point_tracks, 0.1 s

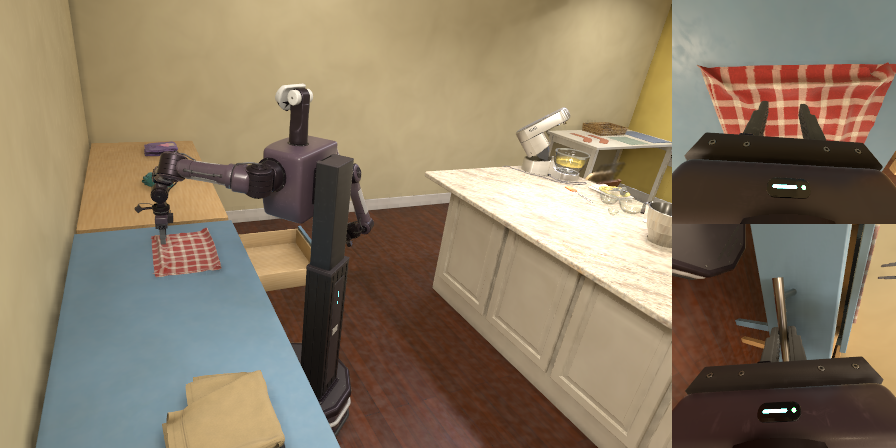R -84 144 2365, -84 53 -12, -39 -74 -55, 12. L -733 62 1983, -8 90 42, -27 -43 86, 44. Base. Camera 1846, 8 -90 -42
0: (338.3, 238.7, 2.379)
1: (319.7, 253.6, 2.373)
2: (317.2, 249.2, 2.356)
10: (160.4, 211.9, 1.932)
11: (162.9, 234.3, 2.011)
12: (162.1, 241.1, 1.956)
base: (0.000, 0.000, 0.000)

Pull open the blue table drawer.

0: (339.7, 238.2, 2.381)
1: (320.8, 252.3, 2.372)
2: (319.1, 249.5, 2.361)
10: (160.4, 211.9, 1.932)
11: (162.8, 234.3, 2.010)
12: (162.1, 241.2, 1.955)
